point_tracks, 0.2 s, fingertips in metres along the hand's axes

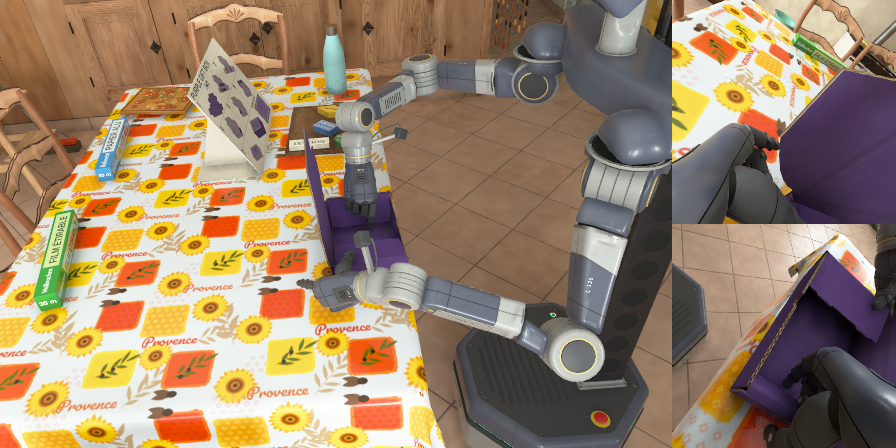R 78 -33 1315, 6 56 83, 7 82 -56, 27, tips 15 22 125, 15 83 125, 6 44 73, -10 40 65, -22 39 60. L -22 98 1124, -17 -24 96, 89 -45 4, 75, tips 22 16 121, 15 -106 124, 6 -44 75, -10 -40 67, -21 -39 60. Base. Camera 1593, -8 -78 -62
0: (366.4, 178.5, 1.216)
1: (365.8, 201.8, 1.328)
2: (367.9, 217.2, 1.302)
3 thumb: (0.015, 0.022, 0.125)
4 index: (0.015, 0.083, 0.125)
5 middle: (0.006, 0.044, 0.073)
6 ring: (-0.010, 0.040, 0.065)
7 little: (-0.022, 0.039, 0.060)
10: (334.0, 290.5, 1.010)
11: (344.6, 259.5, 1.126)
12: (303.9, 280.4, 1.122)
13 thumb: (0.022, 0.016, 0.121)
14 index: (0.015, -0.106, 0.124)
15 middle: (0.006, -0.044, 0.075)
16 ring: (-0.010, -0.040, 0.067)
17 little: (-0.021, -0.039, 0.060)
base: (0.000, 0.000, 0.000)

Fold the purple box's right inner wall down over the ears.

0: (365.5, 178.1, 1.221)
1: (365.5, 202.5, 1.331)
2: (367.3, 216.4, 1.307)
3 thumb: (0.015, 0.026, 0.125)
4 index: (0.015, 0.082, 0.125)
5 middle: (0.006, 0.044, 0.075)
6 ring: (-0.010, 0.040, 0.066)
7 little: (-0.021, 0.039, 0.060)
10: (333.2, 292.4, 1.012)
11: (340.9, 263.6, 1.129)
12: (306.4, 281.1, 1.125)
13 thumb: (0.013, 0.008, 0.123)
14 index: (0.016, -0.105, 0.125)
17 little: (-0.021, -0.039, 0.061)
base: (0.000, 0.000, -0.001)
